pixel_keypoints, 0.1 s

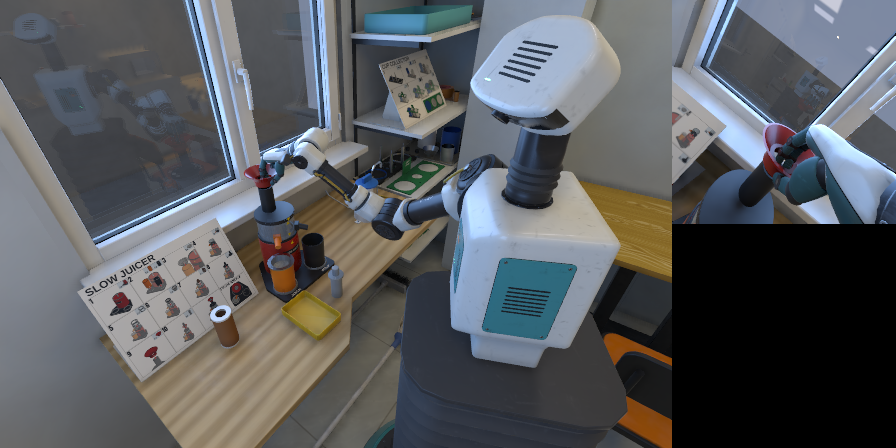R -215 -143 1128, -30 70 65, -83 -53 19, 8, tips 16 36 123, 24 59 125, 7 58 124, -10 43 56, -22 42 51. Base. Camera 884, -5 -82 -57

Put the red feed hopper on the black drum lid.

R440394506436441508432437506t501509497i498494498m499494497r500500500l501499501 B500500500
